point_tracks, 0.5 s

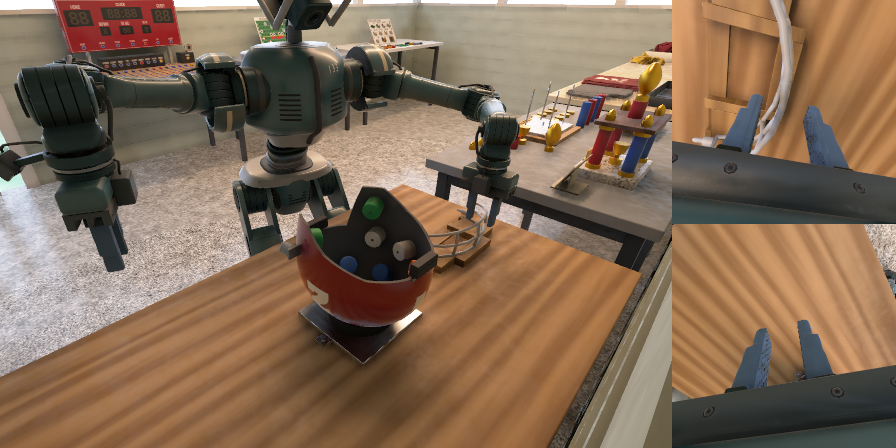R -299 41 518, -1 86 51, -33 -49 81, 28. L 343 -16 902, 0 86 50, 70 36 -62, 42. Base. Camera 556, 0 -86 -51
0: (86.3, 171.5, 0.456)
1: (112.7, 263.4, 0.498)
2: (117.5, 243.9, 0.537)
10: (490.1, 168.9, 0.841)
11: (492.3, 220.9, 0.882)
12: (467.6, 211.8, 0.921)
base: (0.000, 0.000, 0.000)

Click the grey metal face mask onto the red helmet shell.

0: (86.1, 171.4, 0.456)
1: (112.5, 263.3, 0.498)
2: (117.3, 243.8, 0.537)
10: (485.6, 190.9, 0.871)
11: (487.9, 240.3, 0.912)
12: (464.3, 230.6, 0.950)
